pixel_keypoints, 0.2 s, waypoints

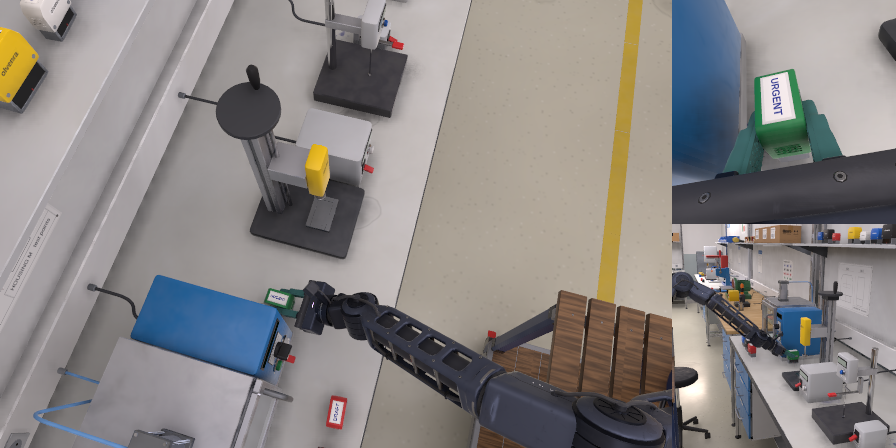R -126 184 1201, -82 -5 57, 29 -90 34, 35. Camera 1241, -2 -36 -93

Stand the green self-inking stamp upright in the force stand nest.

R493617472448614477456588475
